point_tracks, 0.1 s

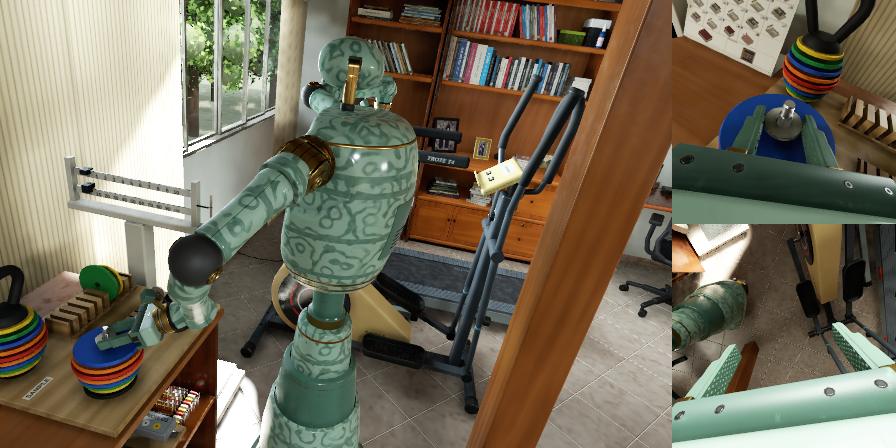R 165 -331 1731, -12 90 41, 37 -34 86, 110. L -522 258 988, -95 29 -7, -19 -41 89, 43. Base. Camera 853, 12 -90 -41
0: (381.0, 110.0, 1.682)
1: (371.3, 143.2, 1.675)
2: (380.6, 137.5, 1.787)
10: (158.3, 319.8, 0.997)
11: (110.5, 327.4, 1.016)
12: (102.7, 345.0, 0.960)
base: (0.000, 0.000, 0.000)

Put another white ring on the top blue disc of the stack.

0: (381.0, 110.0, 1.682)
1: (371.3, 143.3, 1.675)
2: (380.6, 137.5, 1.788)
10: (158.8, 320.4, 0.999)
11: (111.8, 326.1, 1.025)
12: (102.3, 347.9, 0.955)
